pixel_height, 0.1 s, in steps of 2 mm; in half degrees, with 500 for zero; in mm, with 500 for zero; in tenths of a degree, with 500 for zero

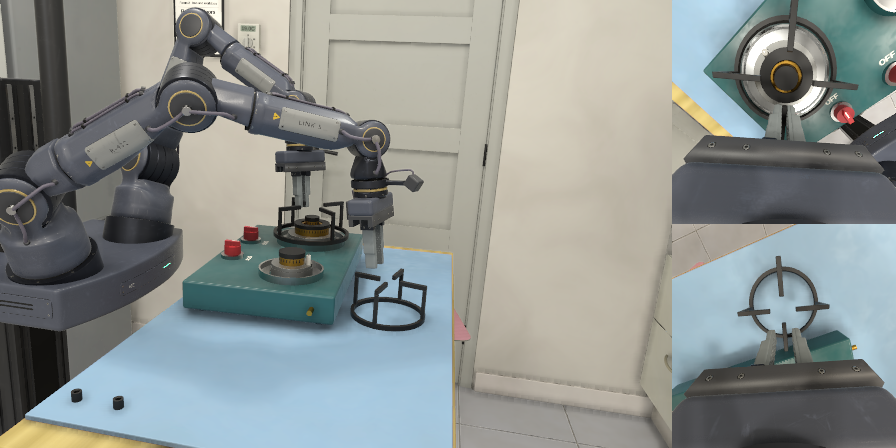R 88 302 952, 12 99 -6, -43 0 -90, 23. L -67 258 1234, 8 99 -11, -82 0 -58, 7. Base. Camera 1274, 1 24 97, 100 -5 0

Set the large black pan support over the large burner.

R374259486 L301203506499500500493
